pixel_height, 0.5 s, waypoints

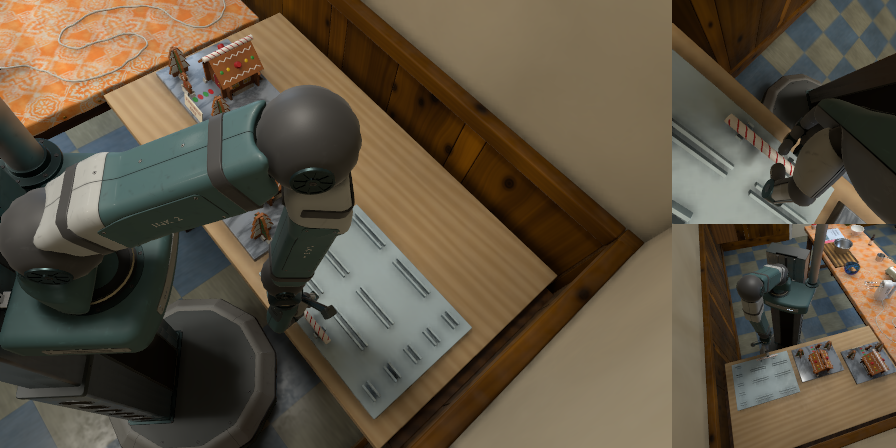R 8 934 270, 46 80 38, -62 60 -51, 9, tips 17 24 106, 19 52 108, 6 43 74. Base. Camera 998, 7 89 45, 100 -8 0

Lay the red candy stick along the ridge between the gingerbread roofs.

R303309064500500500491t501509502i500500500m500500500 B500500500
